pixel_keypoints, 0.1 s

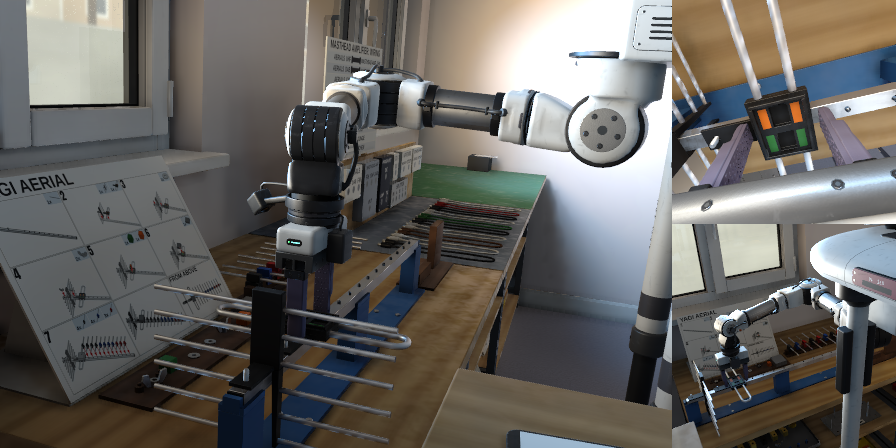R -32 114 819, -5 97 22, 36 -19 92, 68. Base. Camera 410, 6 -98 -21

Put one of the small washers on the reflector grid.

R477478497
